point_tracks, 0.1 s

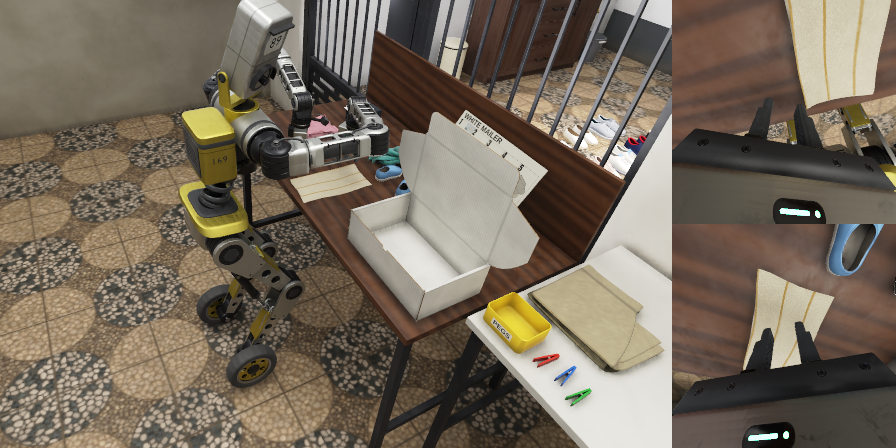R 58 -251 1780, -8 76 65, 86 38 -34, 31. L -133 -259 1768, -8 76 64, -1 64 -76, 31. Base. Camera 1824, 8 -76 -64
0: (354.1, 127.1, 1.703)
1: (344.8, 153.5, 1.789)
2: (356.6, 158.0, 1.772)
10: (300.3, 124.0, 1.691)
11: (298.6, 156.7, 1.748)
12: (299.5, 149.4, 1.787)
base: (0.000, 0.000, 0.000)

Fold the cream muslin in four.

0: (354.6, 128.4, 1.678)
1: (344.7, 155.5, 1.761)
2: (357.6, 159.1, 1.750)
10: (302.8, 120.2, 1.693)
11: (300.1, 152.9, 1.751)
12: (302.9, 145.9, 1.789)
